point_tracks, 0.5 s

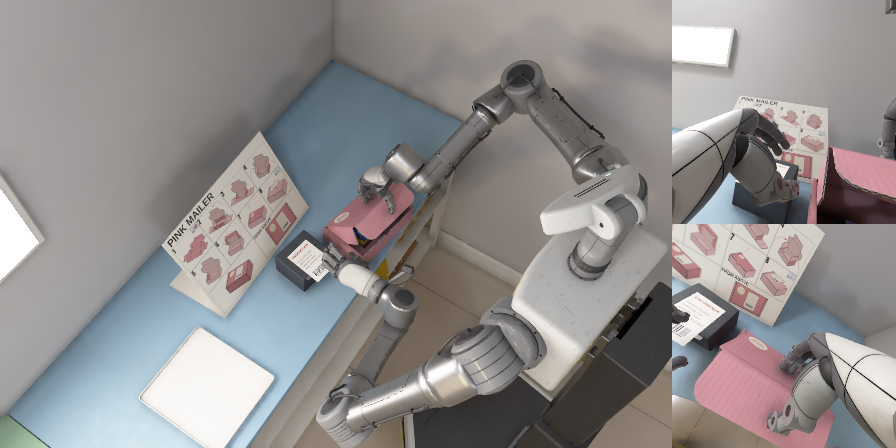R 116 -54 1897, 18 66 73, -70 -43 57, 66, tips 12 9 134, 25 91 135, 7 92 136, -11 92 131. L 17 74 1848, -29 -44 85, 86 27 43, 48, tips 13 -19 134, 25 -83 135, 7 -82 135, -11 -82 131. Base. Camera 2527, 1 -53 -85
0: (371.0, 171.7, 1.810)
1: (389.1, 209.8, 1.873)
2: (365.9, 196.5, 1.922)
3: (0.012, 0.009, 0.134)
4: (0.025, 0.091, 0.135)
5: (0.007, 0.092, 0.136)
6: (-0.011, 0.092, 0.131)
10: (355.8, 273.3, 1.746)
11: (352.3, 253.9, 1.863)
12: (330.5, 247.5, 1.834)
13: (0.013, -0.019, 0.134)
14: (0.025, -0.083, 0.135)
15: (0.007, -0.082, 0.135)
16: (-0.011, -0.082, 0.131)
base: (0.000, 0.000, 0.000)

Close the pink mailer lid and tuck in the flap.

0: (371.0, 171.8, 1.810)
1: (388.9, 209.8, 1.873)
2: (366.1, 196.7, 1.921)
3: (0.012, 0.011, 0.134)
5: (0.007, 0.092, 0.135)
10: (332.0, 259.3, 1.740)
11: (341.8, 254.7, 1.865)
12: (315.1, 236.1, 1.846)
13: (0.011, -0.009, 0.134)
14: (0.025, -0.094, 0.135)
15: (0.007, -0.093, 0.135)
16: (-0.011, -0.094, 0.131)
